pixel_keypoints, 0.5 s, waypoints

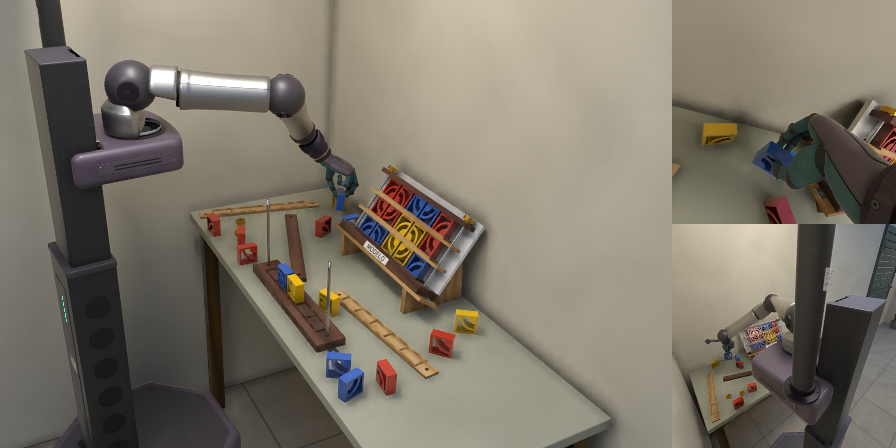R 15 -97 2079, 0 89 46, 99 -5 9, 18, tips 16 31 123, 23 64 125, 6 64 125, -10 41 57, -21 40 53. Base. Camera 960, 4 -89 -45

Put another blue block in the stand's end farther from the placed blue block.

R496389459493446462500448457t501509497i499496498m500496499r499502499l500501498 B500500500
